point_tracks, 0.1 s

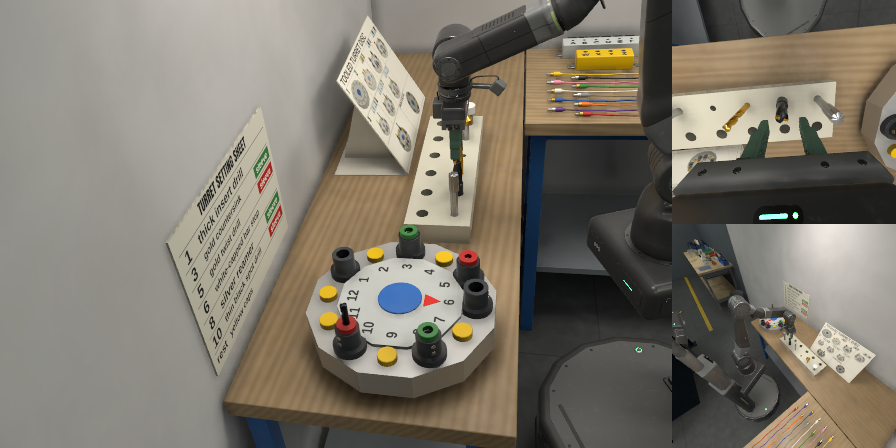R 258 -164 1366, 13 80 59, -23 61 -76, 41. Base. Camera 895, -13 -79 -60
0: (454.2, 95.6, 1.295)
1: (456.7, 139.5, 1.390)
2: (454.2, 154.1, 1.343)
base: (0.000, 0.000, 0.000)

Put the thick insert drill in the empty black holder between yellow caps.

0: (454.7, 97.7, 1.302)
1: (457.2, 141.0, 1.397)
2: (454.7, 155.8, 1.350)
